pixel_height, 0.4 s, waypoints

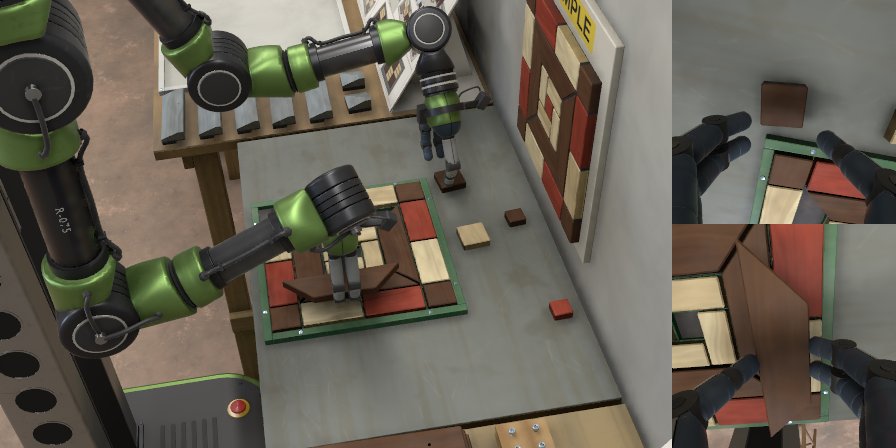R -70 1046 965, -1 100 -1, 15 -1 -99, 40, tips 0 -29 145, 12 28 146, -12 28 147. L 101 1057 1231, -1 100 0, 25 0 -97, 55, tips 0 37 145, 12 -36 147, -12 -36 146. Base. Camera 1107, -5 69 72, 100 8 0

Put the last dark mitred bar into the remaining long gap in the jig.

R342222057501501500485t500509498i500491498m500492498 L450161049501498499501t500500500i500501500m500501500 B500500500
